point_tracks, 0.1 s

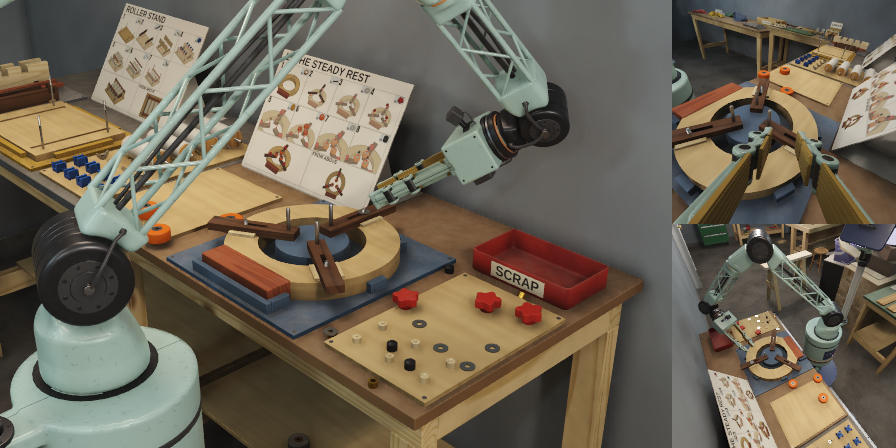R 99 -62 1770, -77 38 51, 35 -41 84, 39. Camera 827, -1 -90 -43
0: (438.2, 165.1, 1.709)
1: (381.6, 196.7, 1.745)
2: (391.0, 185.0, 1.794)

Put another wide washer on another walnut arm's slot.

0: (454.8, 178.9, 1.668)
1: (396.1, 210.2, 1.705)
2: (405.5, 198.2, 1.754)
